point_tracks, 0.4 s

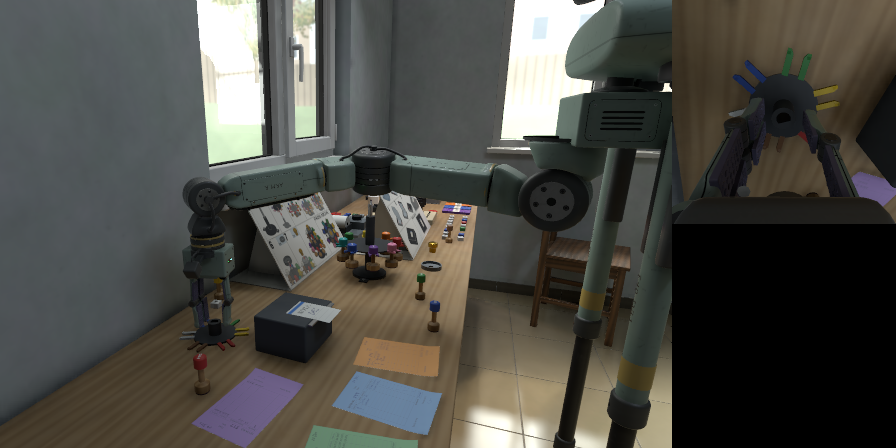R -248 186 839, 0 97 25, 99 3 -12, 40. Base. Camera 436, 0 -97 -25
0: (208.3, 258.6, 0.809)
1: (198.9, 313.7, 0.843)
2: (227.3, 315.4, 0.835)
base: (0.000, 0.000, 0.000)

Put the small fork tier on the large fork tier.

0: (209.2, 267.4, 0.814)
1: (199.7, 321.8, 0.848)
2: (228.0, 323.6, 0.840)
